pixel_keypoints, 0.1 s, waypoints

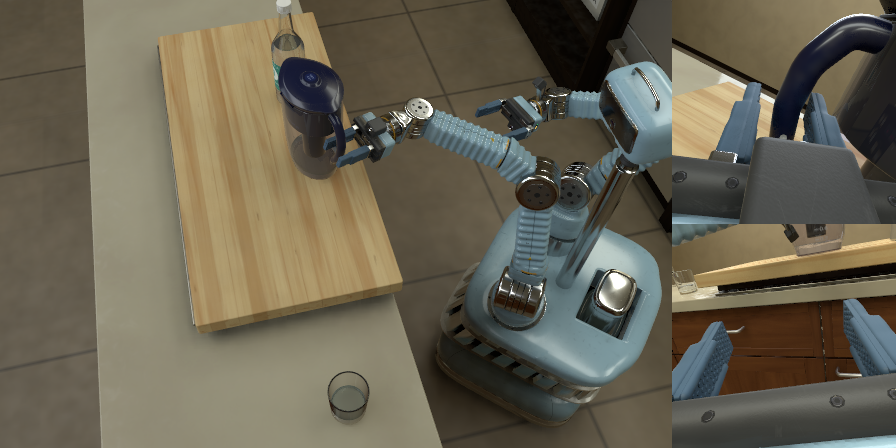R 399 -251 1728, -86 32 -40, -49 -73 48, 94. L 1 -152 1434, -80 39 -46, -56 -77 31, 39. Camera 2244, -1 -56 -83

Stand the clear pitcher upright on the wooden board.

R690334499668374500642330500 L556354507505364508522398507
